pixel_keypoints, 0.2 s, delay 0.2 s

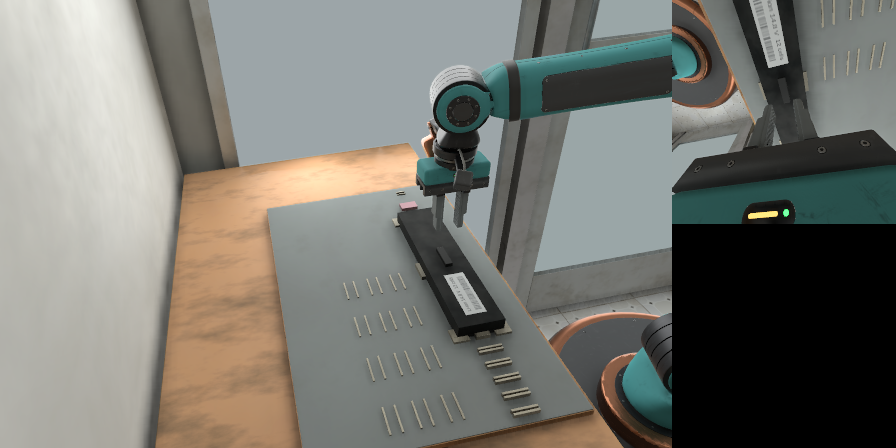R 198 -6 886, 5 81 58, -98 15 -13, 27. Camera 648, -6 -81 -58

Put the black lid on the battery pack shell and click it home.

R616402498623489498598495498
